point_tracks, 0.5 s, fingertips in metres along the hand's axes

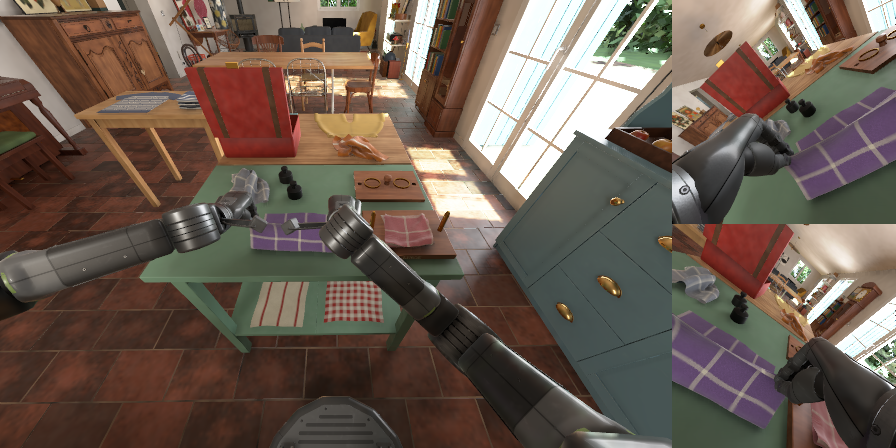R 2 -2 600, -1 41 91, 2 -91 41, 0, tips 15 41 125, 20 49 125, 4 51 126, -13 47 121, -28 49 109. L -222 -11 599, 2 41 91, -2 91 -41, 0, tips 12 -45 124, 21 -51 126, 3 -52 126, -13 -47 122, -28 -48 109. Base. Head 0 40. Camera 528, 0 -70 -71
0: (336.3, 199.5, 0.491)
1: (335.5, 225.7, 0.596)
2: (335.7, 218.9, 0.604)
3 thumb: (0.015, 0.041, 0.125)
4 index: (0.020, 0.049, 0.125)
5 middle: (0.004, 0.051, 0.126)
6 ring: (-0.013, 0.047, 0.121)
7 little: (-0.028, 0.049, 0.109)
10: (232.7, 195.8, 0.489)
11: (251.5, 222.5, 0.595)
12: (252.8, 215.7, 0.603)
13 thumb: (0.012, -0.045, 0.124)
14 index: (0.021, -0.051, 0.126)
15 middle: (0.003, -0.052, 0.126)
16 ring: (-0.013, -0.047, 0.122)
17 little: (-0.028, -0.048, 0.109)
base: (0.000, 0.000, 0.000)
head: (-0.001, 0.699)

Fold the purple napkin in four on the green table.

0: (337.7, 178.4, 0.579)
1: (336.4, 215.0, 0.657)
2: (336.6, 210.4, 0.671)
3 thumb: (0.017, 0.059, 0.117)
4 index: (0.020, 0.039, 0.122)
5 middle: (0.004, 0.045, 0.123)
6 ring: (-0.013, 0.046, 0.121)
7 little: (-0.028, 0.050, 0.109)
10: (250.2, 174.7, 0.582)
11: (260.6, 211.5, 0.661)
12: (262.5, 207.0, 0.675)
13 thumb: (0.017, -0.063, 0.117)
14 index: (0.020, -0.039, 0.121)
15 middle: (0.004, -0.045, 0.123)
17 little: (-0.028, -0.049, 0.109)
